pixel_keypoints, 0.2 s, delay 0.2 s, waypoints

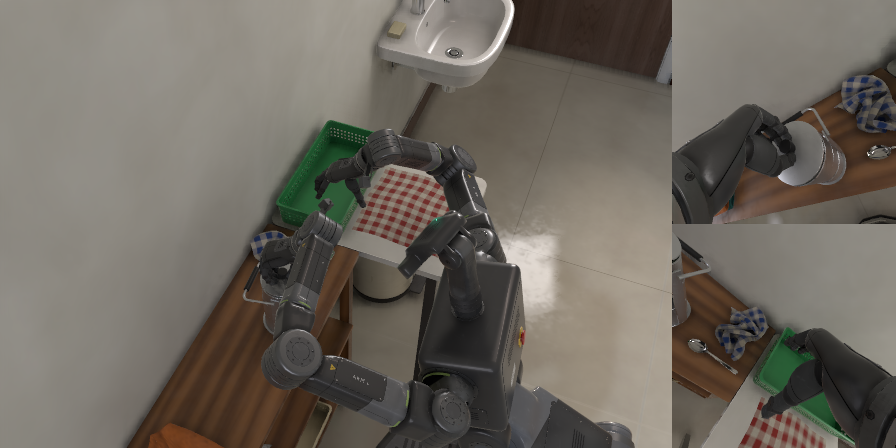R 12 -65 2033, 1 66 75, -95 -22 21, 96, tips 15 -12 123, 21 106 124, 4 106 125, -13 107 122, -28 104 102. L -127 113 1855, 0 66 75, 96 20 -18, 17, tips 15 -29 124, 21 -61 126, 4 -59 125, -12 -54 122, -28 -56 109. Base. Camera 1656, -1 -66 -75

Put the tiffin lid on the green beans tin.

R503411500525468500482454500 L442524503450575504441572502t502488497i499508497m500503499r500500500l500500500 B500500500
